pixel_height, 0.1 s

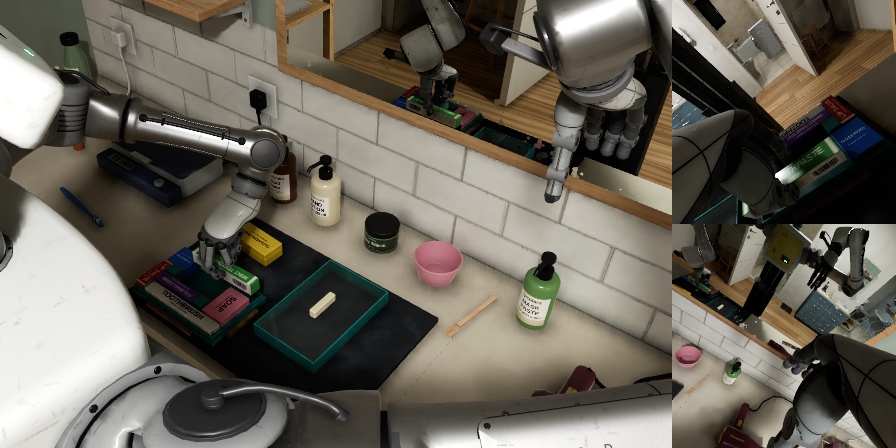R 270 443 628, 0 100 0, 68 0 73, 104, tips 9 -10 133, 25 112 135, 7 113 135, -11 113 131. L -197 885 924, 1 100 -2, 60 1 80, 19, tips 16 -33 134, 25 -68 135, 7 -68 136, -11 -46 60. Base. Camera 963, 1 65 76, 100 -1 0

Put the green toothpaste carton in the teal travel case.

R574163520500500500500 L224266071500500500485t501486496i499507497m499507497r500501501 B500500500
